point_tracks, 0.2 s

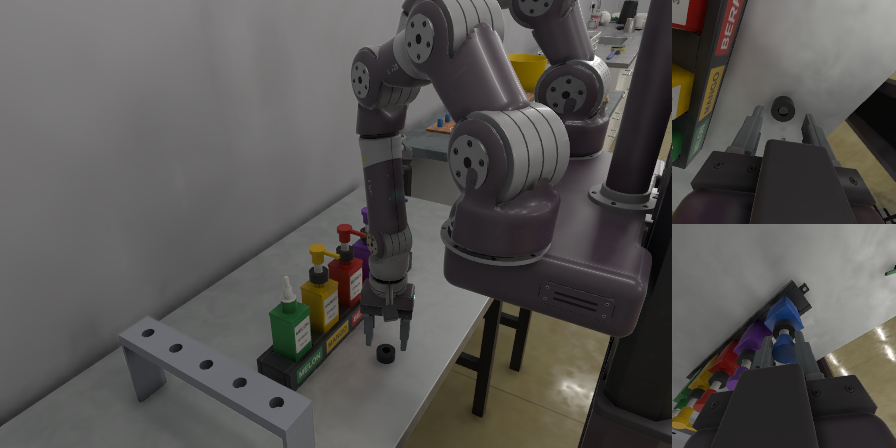R 121 -58 1135, 3 89 46, 89 -23 39, 30. L 99 224 946, 3 88 47, 97 9 -23, 56. Base. Camera 688, -3 -89 -46
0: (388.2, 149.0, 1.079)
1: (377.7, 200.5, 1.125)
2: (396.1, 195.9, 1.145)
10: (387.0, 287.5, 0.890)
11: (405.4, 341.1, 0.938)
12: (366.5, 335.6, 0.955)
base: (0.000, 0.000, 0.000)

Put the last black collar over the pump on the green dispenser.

0: (388.5, 151.6, 1.082)
1: (380.1, 202.6, 1.129)
2: (395.0, 198.8, 1.145)
10: (386.4, 294.7, 0.899)
11: (404.7, 347.4, 0.946)
12: (366.2, 341.9, 0.964)
